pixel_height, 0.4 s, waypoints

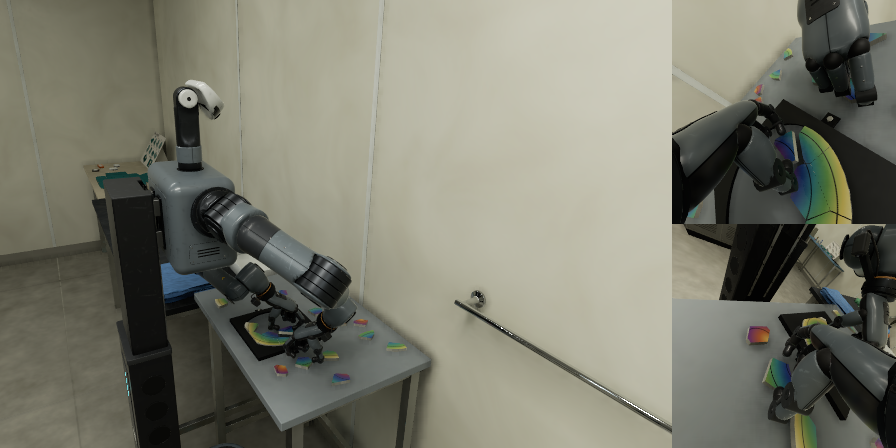R -60 836 1108, 0 100 0, -91 0 41, 31, tips 17 14 109, 27 79 110, 6 44 75, -13 40 67. L -129 823 1241, 0 100 0, -97 0 -25, 23, tips 16 -19 108, 26 -73 110, 6 -45 65, -13 -42 58. Base. Camera 854, 1 34 94, 100 -4 0

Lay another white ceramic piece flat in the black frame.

R303361007500500500499t500500500i499500500m500500499r500500500 L285331022500500500485t503481494i499519491m500500500r500500500 B500500500
